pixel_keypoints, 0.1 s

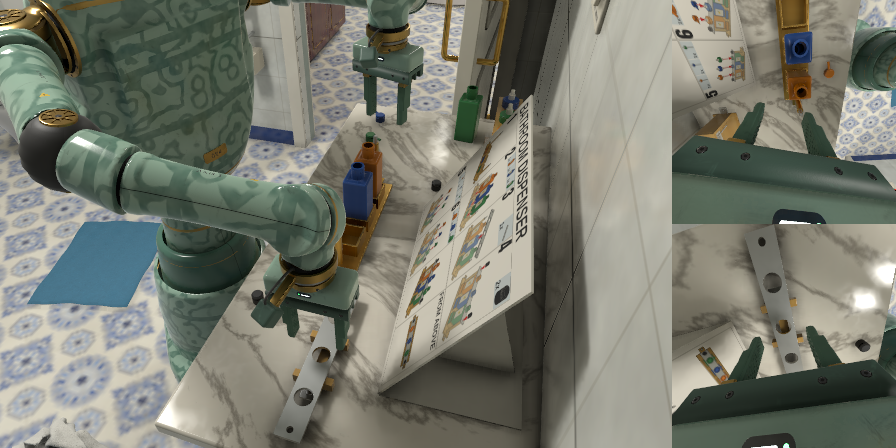R -26 151 679, 4 75 66, -94 -18 27, 60. L 90 -199 871, 5 75 66, -80 -37 48, 53. Base. Camera 638, -4 -75 -66

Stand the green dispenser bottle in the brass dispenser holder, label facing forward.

R473572499 L573210540557298542584319532 B500500500
